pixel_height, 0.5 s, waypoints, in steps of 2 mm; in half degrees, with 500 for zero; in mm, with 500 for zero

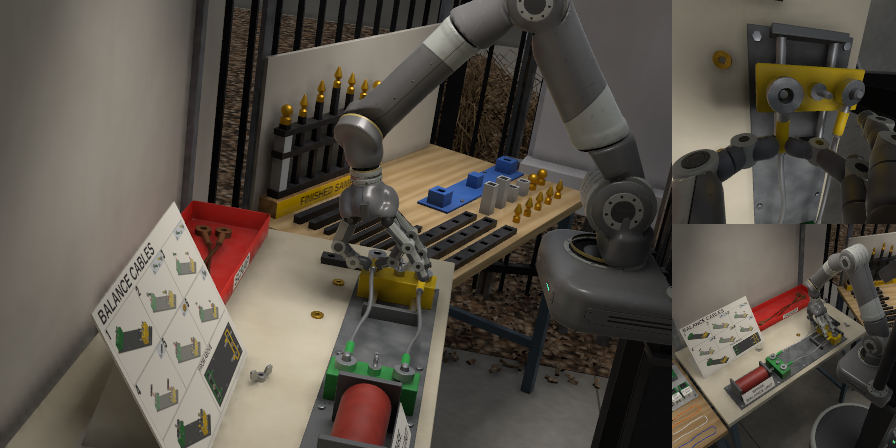R 183 821 1830, 23 97 -4, 96 -23 -15, 5, tips 0 -17 158, 30 95 176, 0 11 161, -30 95 177. Camera 1751, 5 38 93, 99 -13 0

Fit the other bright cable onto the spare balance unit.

R372275455500500500495t500513493i500500500m500479486r500500500
